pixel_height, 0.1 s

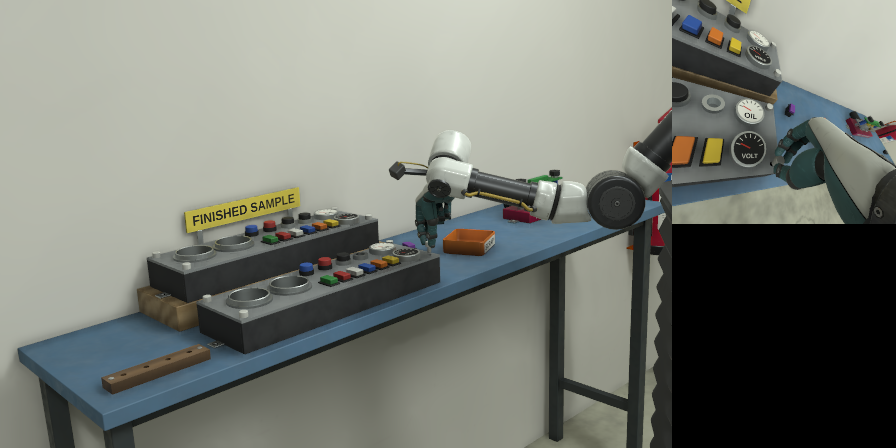R 170 439 1566, 0 100 0, -18 0 98, 7, tips 14 37 125, 24 60 125, 6 57 125, -10 43 56, -22 41 51. Base. Camera 535, -1 24 97, 100 6 0

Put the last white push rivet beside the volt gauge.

R429240094501500500493t501515495i499493498m500492496r500500500l500500501 B500500500
